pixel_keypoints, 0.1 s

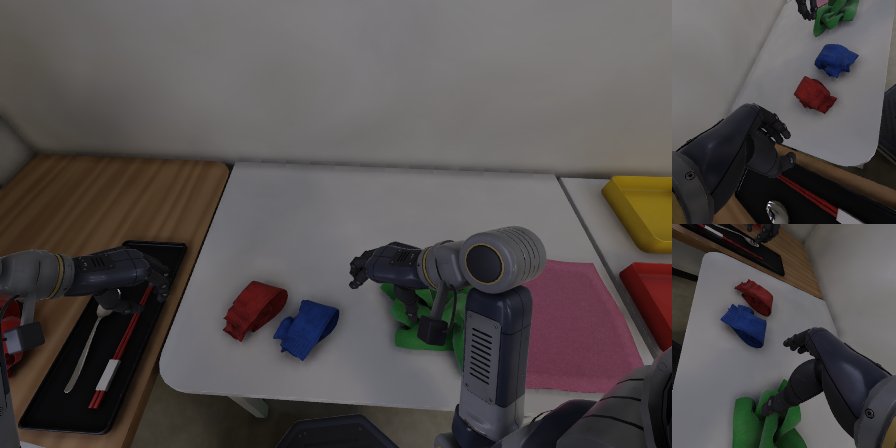R 80 125 542, 0 62 78, -82 -44 35, 96, tips 15 -10 123, 21 102 125, 4 104 125, -12 105 121, -28 103 103. L -322 131 542, 0 62 78, -75 52 -41, 22, tips 15 -28 124, 21 -65 125, 4 -65 125, -13 -65 121, -28 -68 110. Base. Head -6 52. Camera 1371, 0 -62 -78

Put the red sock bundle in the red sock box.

R555552500t500500500i500502500m500500500r500500500l500499501 L274558501300624499327599503t500505500i500495500m500495500r500495500l500495500 B500500500
